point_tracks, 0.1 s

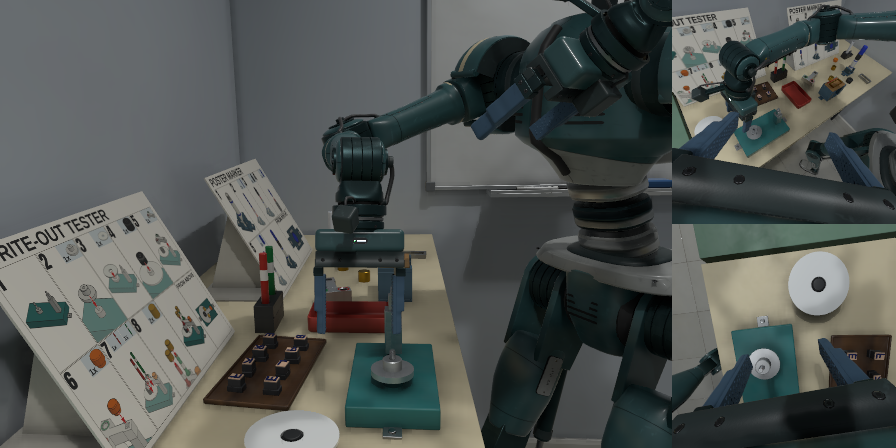R 29 128 728, 0 100 -2, -100 0 0, 84. L 212 -114 675, -52 49 70, 77 -9 63, 110. Base. Camera 402, -3 -98 -20
0: (358.2, 229.0, 0.731)
1: (398.7, 322.9, 0.728)
2: (317.2, 322.5, 0.729)
10: (598.7, 56.2, 0.591)
11: (542.8, 127.2, 0.716)
12: (480.2, 125.7, 0.634)
base: (0.000, 0.000, 0.000)

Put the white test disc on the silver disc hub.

0: (343.1, 237.1, 0.734)
1: (390.1, 334.6, 0.709)
2: (287.5, 328.8, 0.722)
10: (598.7, 56.2, 0.591)
11: (542.8, 127.3, 0.716)
12: (480.2, 125.8, 0.634)
